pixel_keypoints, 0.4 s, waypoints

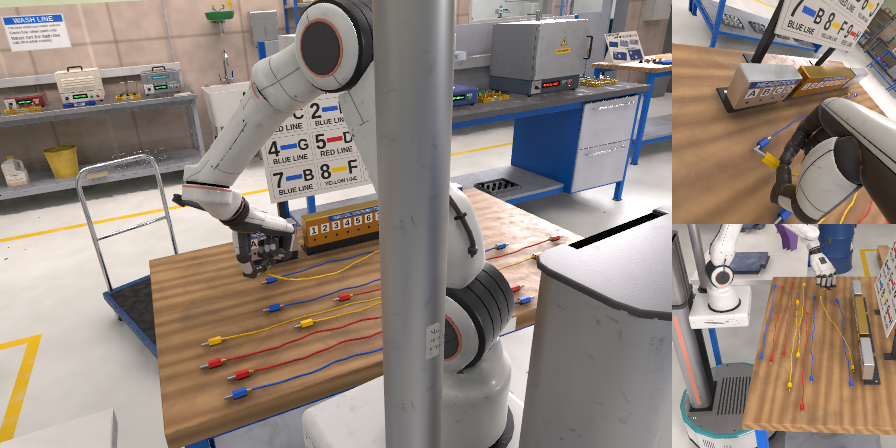R -166 113 1071, 4 92 39, 56 -35 75, 0, tips 24 56 155, 26 76 156, 9 64 89, -14 61 79, -31 59 72. Base. Camera 590, -6 -91 -41

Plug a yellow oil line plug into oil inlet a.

R424501482428576485436572479t501509496i501492496m500500500r500501500l501500500 B500500500
